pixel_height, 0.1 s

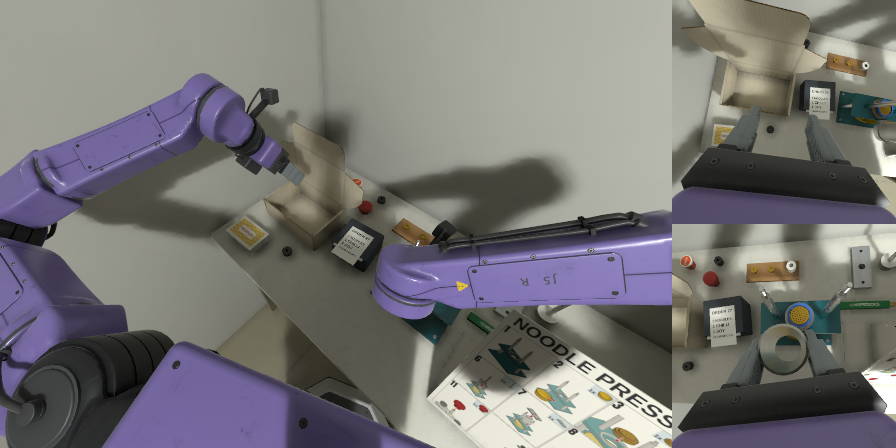R 151 462 232, 30 84 45, 84 -1 -55, 57. L -112 370 441, 34 87 37, 74 0 -67, 64. Base. Camera 694, 0 79 62, 100 0 0

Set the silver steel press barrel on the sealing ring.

R426272230500517500490 L285170323500500500500 B500500500
